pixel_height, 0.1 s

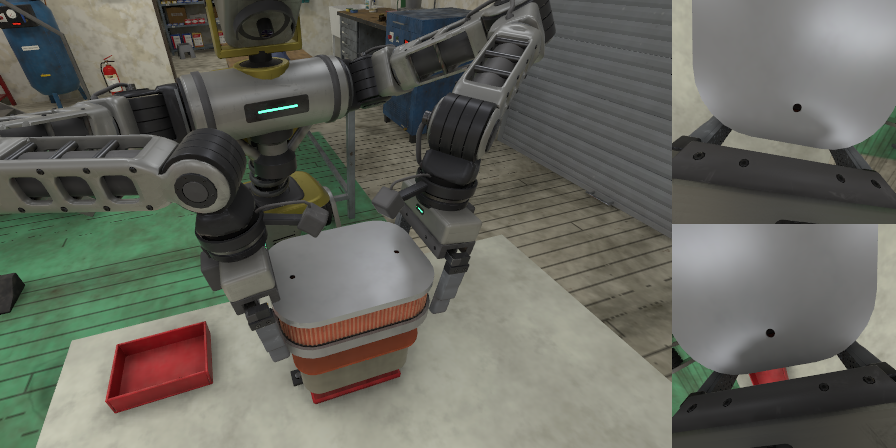R -95 354 303, 13 99 6, 30 2 -95, 110. L 101 353 365, -14 99 -3, -30 -1 95, 110. Base. Camera 521, -2 59 81, 100 3 0

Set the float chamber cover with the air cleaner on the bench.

R280291195501500492499 L405259196496500507499 B500500500
